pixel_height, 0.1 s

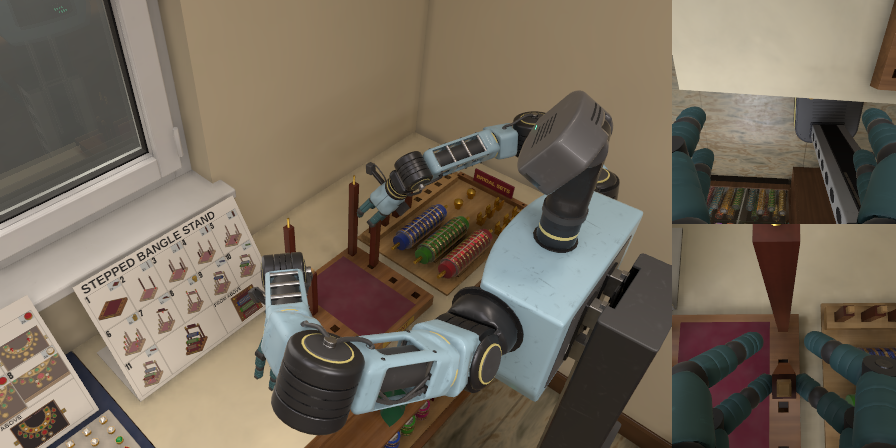R 89 964 1117, -36 87 34, 69 0 72, 30, tips 19 -23 131, 19 23 131, -19 15 129, -19 -15 129. L -85 918 663, 0 100 0, 65 0 76, 112, tips 19 66 131, 19 -66 131, -19 -66 131, -19 66 131. Base. Camera 1174, 0 66 75, 100 0 0

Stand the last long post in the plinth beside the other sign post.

R370215207500500500501t500500500i500500500m500489495r500511495 L290354256500500500500
